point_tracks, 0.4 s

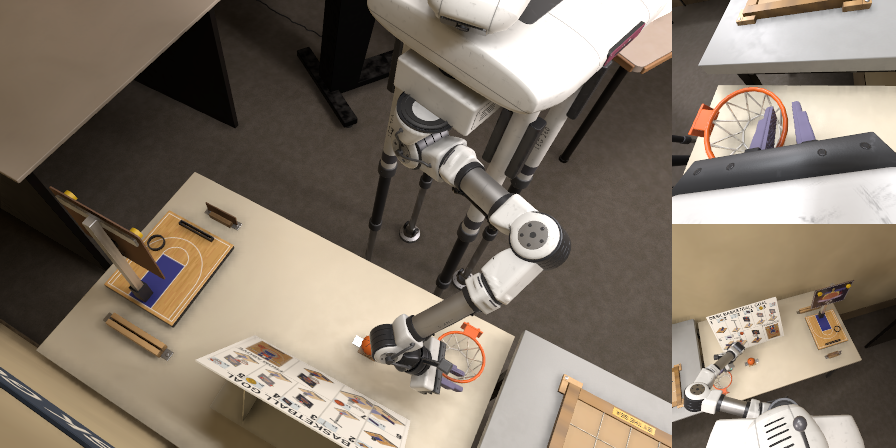R 273 352 1134, 76 47 45, -24 84 -49, 23. Base. Camera 1220, 2 -51 -86
0: (419.8, 360.6, 1.080)
1: (457.2, 369.9, 1.145)
2: (454.9, 389.1, 1.123)
base: (0.000, 0.000, 0.000)

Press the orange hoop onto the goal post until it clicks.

0: (419.5, 360.8, 1.083)
1: (456.9, 370.2, 1.147)
2: (454.6, 389.3, 1.126)
